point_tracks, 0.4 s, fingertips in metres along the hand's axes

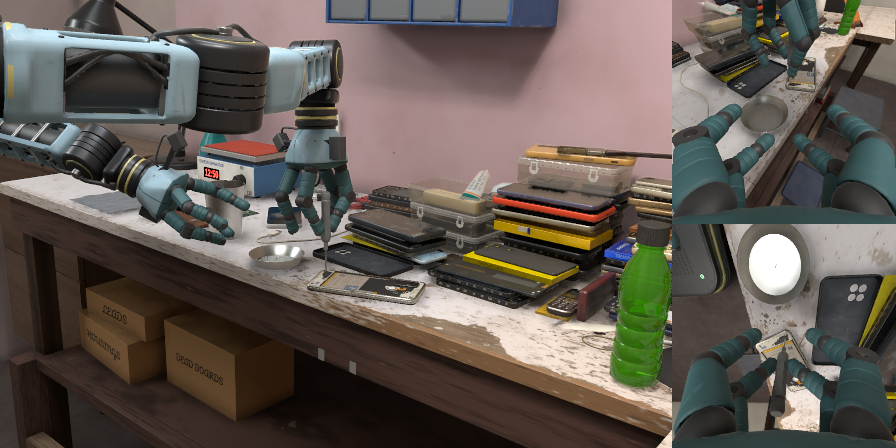R -25 -2 1041, 1 99 15, 73 -11 67, 44, tips 19 -30 131, 19 30 131, -19 10 129, -19 -14 131. L -161 -1 1065, 89 46 -3, -17 27 -95, 87, tips 19 52 131, 19 -51 131, -19 -18 131, -19 18 131. Camera 1070, 1 -96 -27
0: (315.7, 137.0, 1.022)
1: (299.9, 224.5, 1.019)
2: (333.5, 219.5, 1.062)
3 thumb: (0.019, -0.030, 0.131)
4 index: (0.019, 0.030, 0.131)
5 middle: (-0.019, 0.010, 0.129)
6 ring: (-0.019, -0.014, 0.131)
10: (152.1, 184.7, 1.069)
11: (212.4, 232.9, 1.014)
12: (235.6, 213.3, 1.115)
13 thumb: (0.019, 0.052, 0.131)
14 index: (0.019, -0.051, 0.131)
15 middle: (-0.019, -0.018, 0.131)
16 ring: (-0.019, 0.018, 0.131)

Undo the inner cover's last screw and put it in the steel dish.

0: (306.9, 139.3, 1.013)
1: (305.1, 228.9, 1.005)
2: (320.6, 220.0, 1.064)
5 middle: (-0.019, -0.005, 0.122)
6 ring: (-0.019, 0.004, 0.123)
10: (152.4, 184.8, 1.069)
11: (212.7, 233.0, 1.014)
12: (235.8, 213.5, 1.115)
13 thumb: (0.019, 0.051, 0.131)
15 middle: (-0.019, -0.018, 0.130)
16 ring: (-0.019, 0.018, 0.130)
